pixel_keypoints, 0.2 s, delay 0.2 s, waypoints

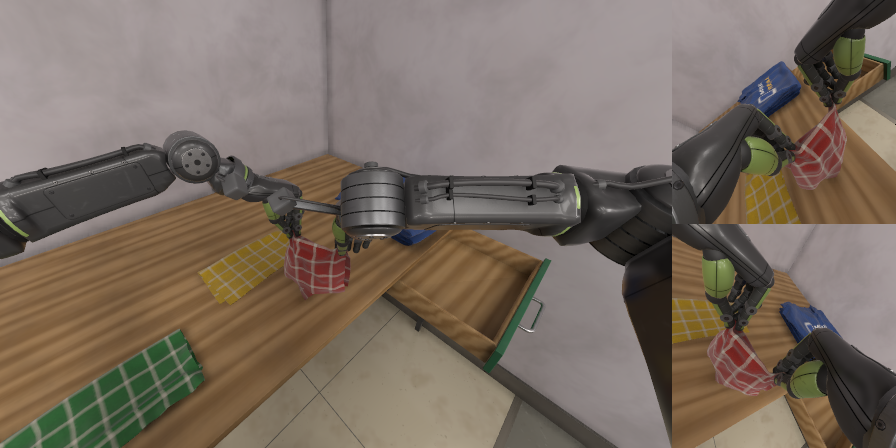R 11 44 482, -10 71 70, 6 -70 72, 0, tips 14 42 124, 22 52 126, 4 52 124, -13 47 122, -28 49 109. L -87 13 522, 17 79 59, -77 48 -42, 0, tips 15 -39 125, 22 -51 126, 4 -49 126, -13 -47 121, -27 -49 109. Base. Head 0 36. Camera 1295, 0 -81 -59

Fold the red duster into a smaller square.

R523452482513538476510522485t507540476i497473487m501492496r500501500l500501500 L435433434451518447458509453t506458476i496527486m501513492l500500500 B500500500 E500501
